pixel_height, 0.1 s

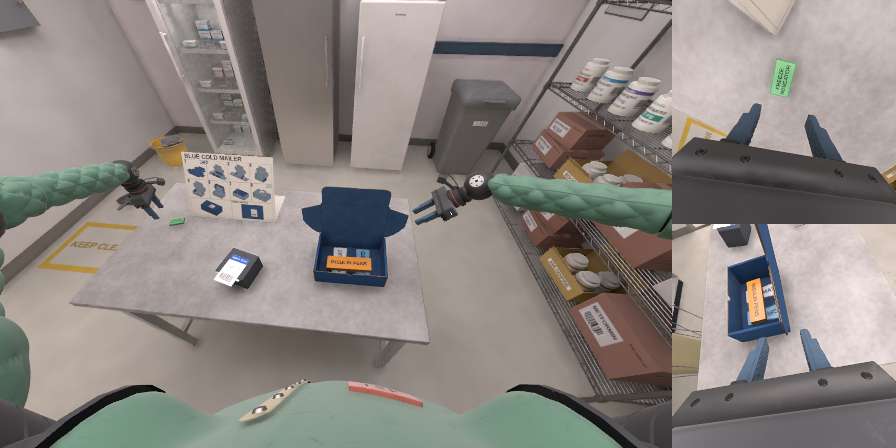R 295 589 548, -71 71 5, 9 3 100, 45. L -789 714 692, 1 100 0, 25 -1 -97, 62. Base. Head 0 49. Camera 811, 0 76 65, 100 0 0

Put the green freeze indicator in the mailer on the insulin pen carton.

R417215222500500500500 L157210090500500501500 B500500500 E501500
